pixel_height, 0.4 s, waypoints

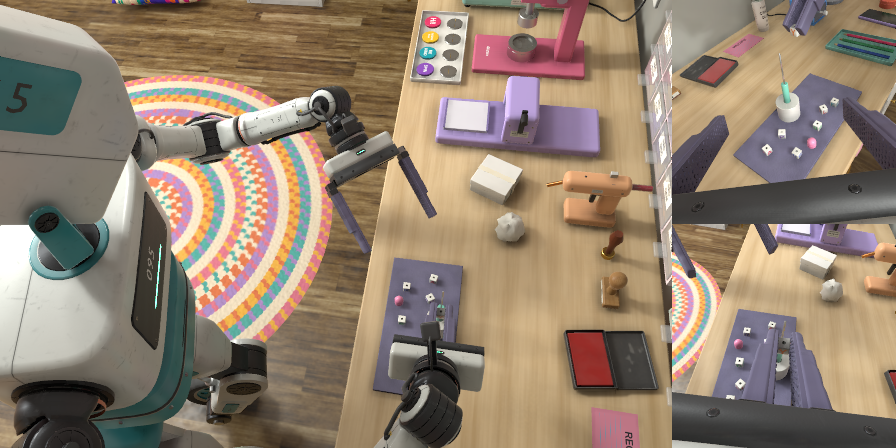R 91 928 419, 15 58 80, 98 0 -19, 13. L 31 941 594, 43 49 -75, -87 0 -50, 128. Base. Camera 1111, -7 84 54, 100 9 0

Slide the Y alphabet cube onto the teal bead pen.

R443287182500500500487 L397228169 B500500500
